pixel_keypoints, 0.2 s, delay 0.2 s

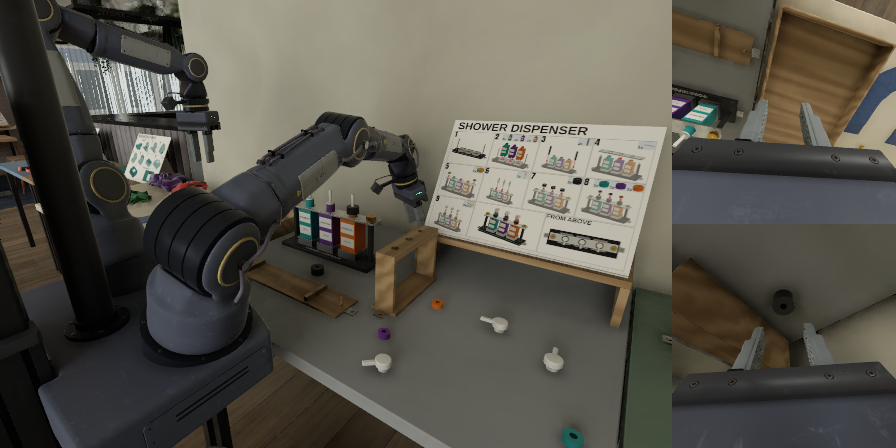R 235 -9 1053, 32 85 42, -32 -32 89, 46. L -360 -181 986, 2 94 35, -88 -15 46, 38. Base. Camera 444, -2 -94 -35

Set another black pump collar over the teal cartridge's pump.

R570446504587505506574494505 L361331500 B500500500
